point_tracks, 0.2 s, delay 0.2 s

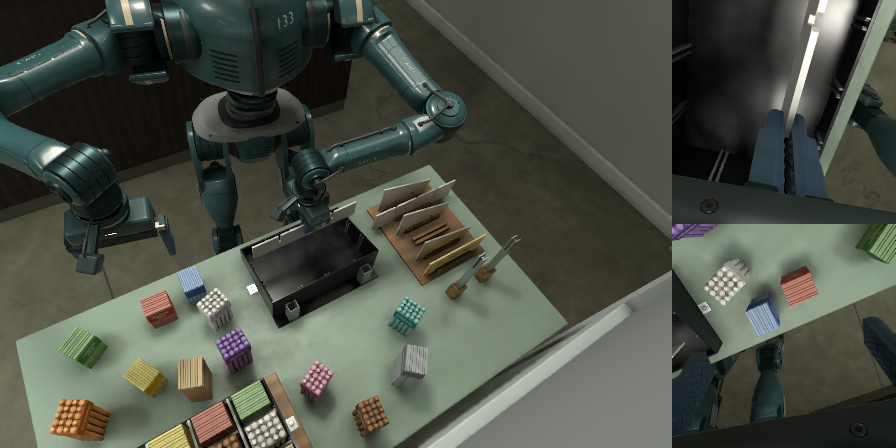R -335 52 683, -10 54 83, -94 21 -26, 110. L -69 6 970, -9 54 84, -51 -75 42, 3. Base. Camera 957, 10 -54 -83
0: (105.8, 213.7, 0.583)
1: (172.9, 245.5, 0.700)
2: (88.6, 263.8, 0.667)
10: (307.6, 194.9, 0.869)
11: (303.3, 221.7, 0.975)
12: (308.1, 229.1, 0.965)
base: (0.000, 0.000, 0.000)

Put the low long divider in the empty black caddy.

0: (106.0, 213.6, 0.583)
1: (173.1, 245.4, 0.700)
2: (88.8, 263.7, 0.667)
10: (305.3, 201.6, 0.889)
11: (301.4, 227.8, 0.993)
12: (305.4, 234.1, 0.985)
